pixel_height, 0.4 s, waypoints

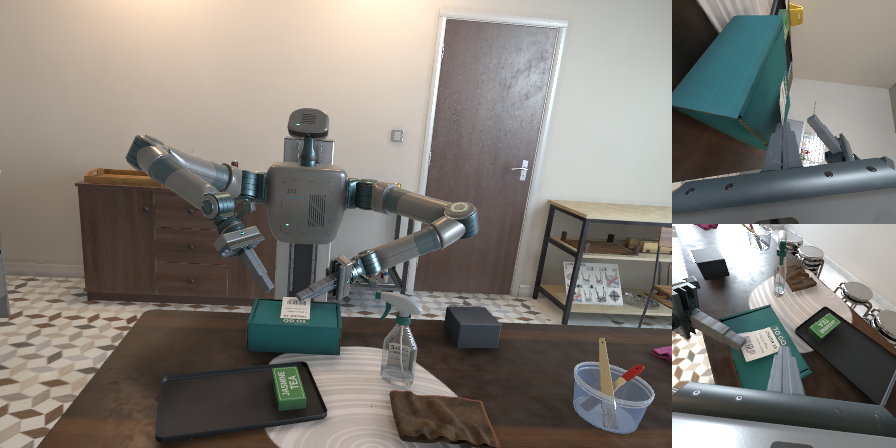R -146 463 1091, 60 71 -38, -53 0 -85, 0. L -60 518 1159, -75 22 -63, 1 -94 -34, 0. Base. Camera 617, 2 25 97, 100 -7 0

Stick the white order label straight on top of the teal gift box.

R293310106501502500500 L300296099500500500499 B500500500
